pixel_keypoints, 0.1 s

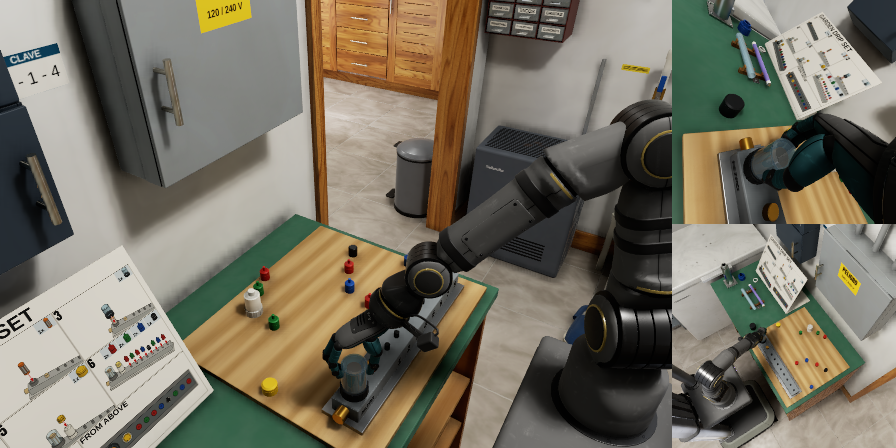R 29 230 816, 2 83 56, -100 4 -2, 34, tips 13 15 104, 18 63 105, 3 62 106. Base. Camera 1579, -2 -82 -57

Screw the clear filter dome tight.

R518632498530716495505712502t503522494i499485496m501490497 B500500500
